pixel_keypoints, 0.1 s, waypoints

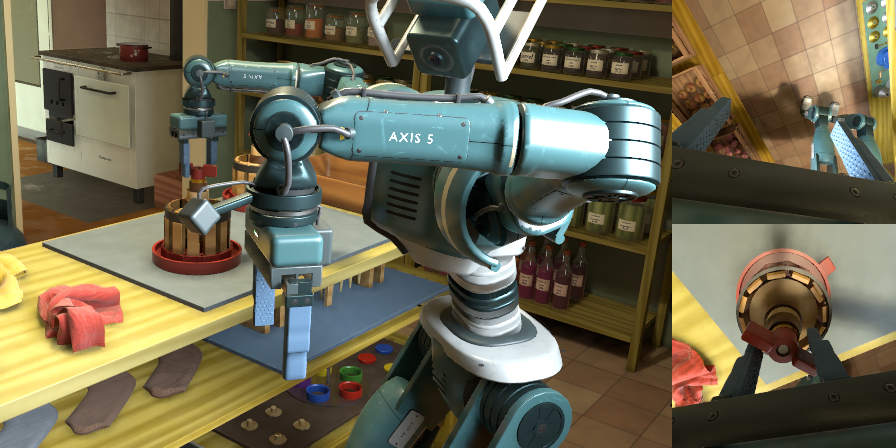R -293 -115 1779, -5 96 29, 80 -13 58, 49. L -56 110 808, -6 95 29, -31 -30 90, 110. Base. Camera 1446, 6 -95 -29

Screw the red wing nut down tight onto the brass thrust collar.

R367307489352393489381390490 L446491500 B500500500
